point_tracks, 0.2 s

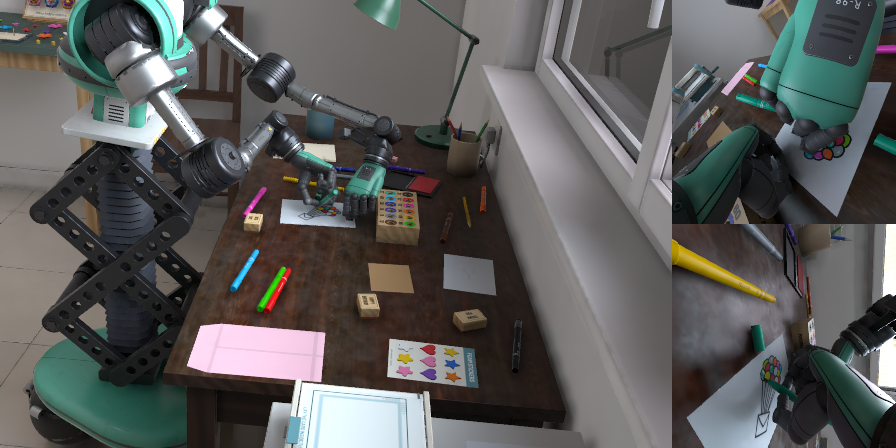R -32 -37 1785, 12 98 -17, 95 -6 29, 0, tips 18 35 106, 19 55 107, 6 45 63, -10 43 56, -22 42 51. L 43 -9 1791, -7 89 46, 47 -38 80, 0, tips 17 -41 105, 20 -50 106, 6 -45 63, -10 -43 56, -22 -42 51. Base. Camera 780, 8 -89 -44
0: (315.6, 157.4, 1.806)
1: (317.2, 207.3, 1.782)
2: (325.4, 206.9, 1.788)
3: (0.018, 0.035, 0.106)
4: (0.019, 0.055, 0.107)
5: (0.006, 0.045, 0.063)
6: (-0.010, 0.043, 0.056)
7: (-0.022, 0.042, 0.051)
10: (357.6, 172.2, 1.736)
11: (355.4, 217.7, 1.799)
12: (351.5, 220.9, 1.783)
13: (0.017, -0.041, 0.105)
14: (0.020, -0.050, 0.106)
15: (0.006, -0.045, 0.063)
16: (-0.010, -0.043, 0.056)
17: (-0.022, -0.042, 0.051)
base: (0.000, 0.000, 0.000)

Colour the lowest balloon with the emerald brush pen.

0: (317.4, 156.3, 1.803)
1: (318.9, 206.3, 1.779)
2: (327.3, 205.8, 1.785)
3: (0.021, 0.054, 0.096)
4: (0.024, 0.035, 0.090)
6: (-0.011, 0.043, 0.055)
7: (-0.021, 0.042, 0.051)
10: (357.1, 173.9, 1.738)
11: (354.9, 219.1, 1.802)
12: (351.0, 222.4, 1.786)
13: (0.020, -0.056, 0.095)
14: (0.023, -0.036, 0.096)
15: (0.006, -0.046, 0.060)
16: (-0.010, -0.044, 0.055)
17: (-0.022, -0.042, 0.050)
